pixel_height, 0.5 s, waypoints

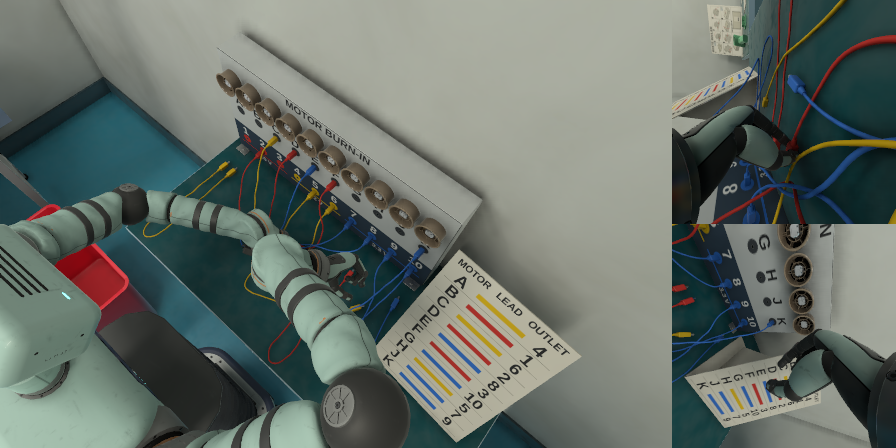R 65 773 257, 42 82 -39, 68 0 73, 12, tips 13 22 104, 13 57 105, 6 36 62. L -26 1059 424, 45 82 35, -60 -1 80, 1, tips 12 -29 105, 13 -49 106, 5 -37 59. Base. Camera 1075, 3 89 45, 100 -4 0

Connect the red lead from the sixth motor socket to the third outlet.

R354288302500500500499t500500500i500501500m500500500 L309245121499502499499t502483494i503518493m500500496 B500500500
